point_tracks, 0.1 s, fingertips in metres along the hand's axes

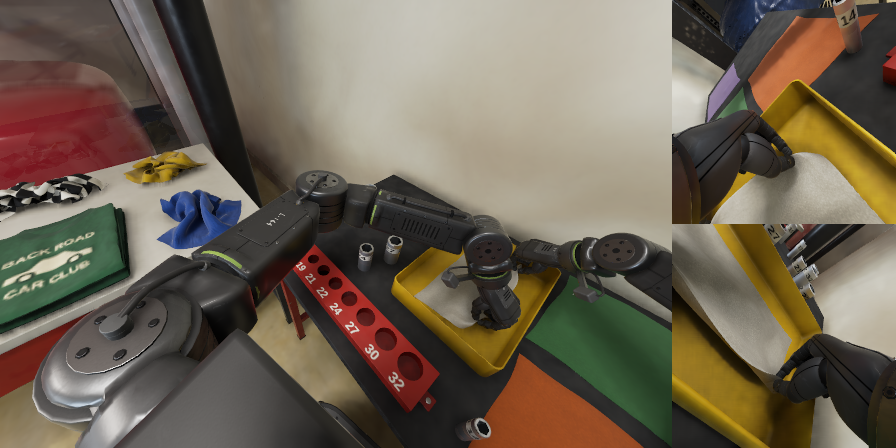R 458 114 563, 20 59 78, -62 -54 57, 0, tips 12 34 103, 14 46 105, 6 38 53, -9 36 47, -18 35 43. L 301 201 472, -1 61 79, -62 -63 47, 0, tips 11 -34 104, 14 -46 105, 6 -38 55, -8 -35 49, -18 -35 44. Base. Head 36 44. Camera 508, 0 -72 -69
0: (542.4, 243.5, 0.469)
1: (521.8, 270.8, 0.557)
2: (513.2, 265.6, 0.568)
3 thumb: (0.012, 0.034, 0.103)
4 index: (0.014, 0.046, 0.105)
5 middle: (0.006, 0.038, 0.053)
6 ring: (-0.009, 0.036, 0.047)
7 little: (-0.018, 0.035, 0.043)
10: (514.5, 298.9, 0.377)
11: (473.5, 314.3, 0.477)
12: (482.2, 322.2, 0.467)
13 thumb: (0.011, -0.034, 0.104)
14 index: (0.014, -0.046, 0.105)
15 middle: (0.006, -0.038, 0.055)
16 ring: (-0.008, -0.035, 0.049)
17 little: (-0.018, -0.035, 0.044)
base: (0.000, 0.000, 0.000)
head: (0.631, 0.762)

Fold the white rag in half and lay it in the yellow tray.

0: (541.2, 246.2, 0.473)
1: (521.0, 272.9, 0.561)
2: (512.4, 267.7, 0.572)
3 thumb: (0.014, 0.046, 0.099)
4 index: (0.016, 0.034, 0.100)
5 middle: (0.006, 0.038, 0.054)
6 ring: (-0.009, 0.036, 0.048)
10: (510.2, 299.7, 0.384)
11: (472.6, 316.9, 0.481)
12: (481.5, 324.6, 0.471)
13 thumb: (0.013, -0.040, 0.102)
14 index: (0.015, -0.042, 0.104)
15 middle: (0.006, -0.038, 0.054)
16 ring: (-0.008, -0.036, 0.048)
